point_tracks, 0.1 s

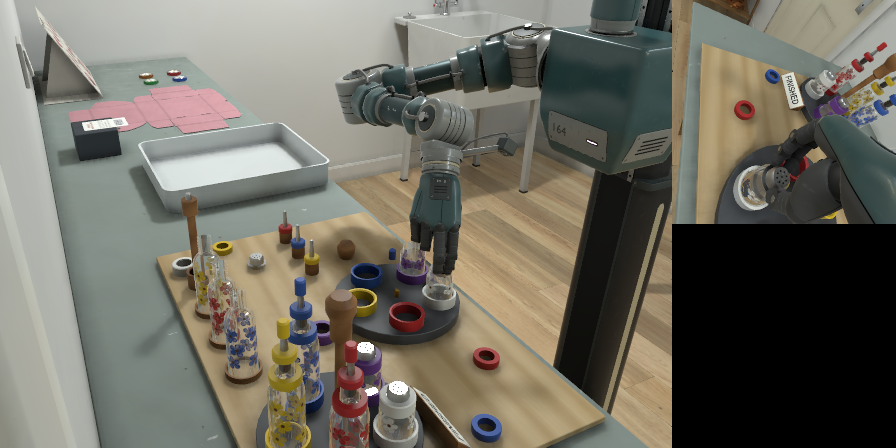R 171 59 985, 0 88 47, -16 46 -87, 22, tips 15 27 125, 24 63 126, 7 65 125, -10 43 56, -22 42 51. Base. Camera 621, 0 -88 -47
0: (448.2, 192.2, 0.928)
1: (441.8, 253.2, 1.003)
2: (441.5, 266.7, 0.966)
3: (0.015, 0.027, 0.125)
4: (0.024, 0.063, 0.126)
5: (0.007, 0.065, 0.125)
6: (-0.010, 0.043, 0.056)
7: (-0.022, 0.042, 0.051)
base: (0.000, 0.000, 0.000)

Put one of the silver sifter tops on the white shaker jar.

0: (448.3, 192.1, 0.928)
1: (441.8, 252.8, 1.004)
2: (441.5, 267.0, 0.965)
3: (0.015, 0.025, 0.125)
4: (0.024, 0.065, 0.126)
5: (0.007, 0.067, 0.125)
7: (-0.021, 0.041, 0.051)
